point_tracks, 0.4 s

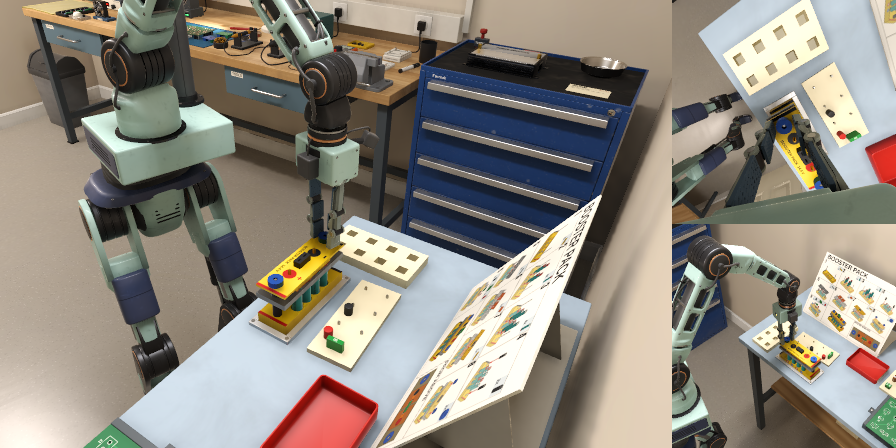R -20 13 909, -3 83 56, 67 43 -60, 32. Base. Camera 1488, 3 -83 -56
0: (325.4, 171.7, 0.841)
1: (314.8, 223.9, 0.924)
2: (333.8, 236.7, 0.893)
base: (0.000, 0.000, 0.000)

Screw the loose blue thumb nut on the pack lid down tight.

0: (325.3, 171.5, 0.842)
1: (309.8, 230.6, 0.906)
2: (338.6, 229.7, 0.911)
